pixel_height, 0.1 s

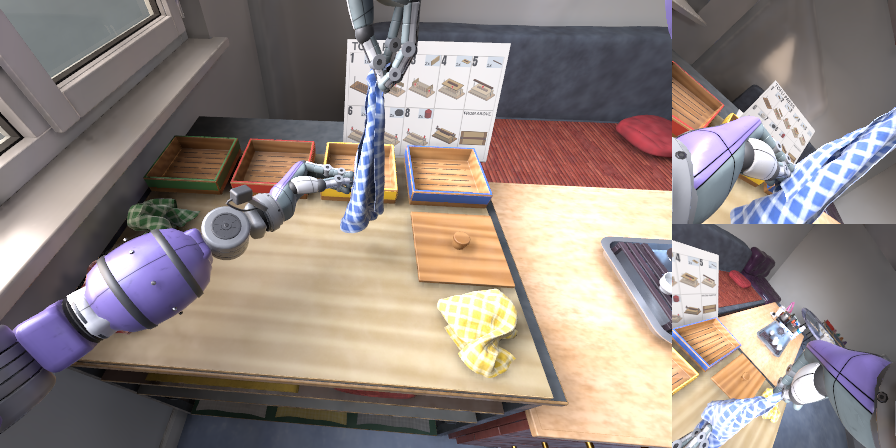R 56 162 379, 8 98 -21, 100 -7 5, 0, tips 13 51 123, 22 50 126, 3 52 128, -13 47 122. L 18 348 396, 99 5 9, 9 0 -100, 0, tips 14 -48 124, 22 -50 126, 4 -47 125, -13 -47 122. Base. Head 0 50. Camera 540, 0 77 64, 100 0 0

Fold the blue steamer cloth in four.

R379076378500500500500t508536477i495473486m503482490 Lt508460475i496527485m502512492r500500500 E500500
